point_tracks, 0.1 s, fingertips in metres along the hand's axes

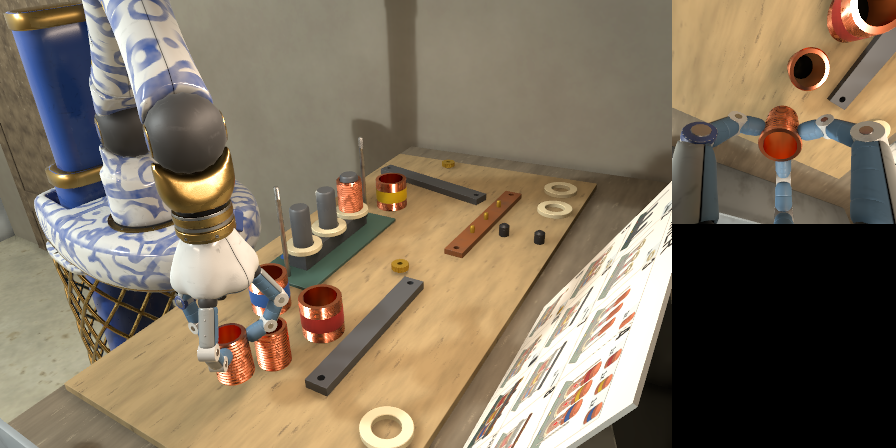R -117 139 642, 9 89 45, 82 19 -54, 38, tips 0 -31 136, 22 12 131, -22 12 131. Base. Camera 498, -9 -88 -46
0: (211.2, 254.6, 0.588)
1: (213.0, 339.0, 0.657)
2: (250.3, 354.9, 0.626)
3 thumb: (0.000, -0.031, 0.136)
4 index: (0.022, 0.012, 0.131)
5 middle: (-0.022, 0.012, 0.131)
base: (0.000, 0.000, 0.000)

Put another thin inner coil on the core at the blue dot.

0: (218.9, 207.5, 0.603)
1: (224.2, 296.2, 0.669)
2: (251.5, 306.2, 0.646)
3 thumb: (0.000, -0.025, 0.133)
4 index: (0.013, 0.008, 0.127)
5 middle: (-0.013, 0.008, 0.127)
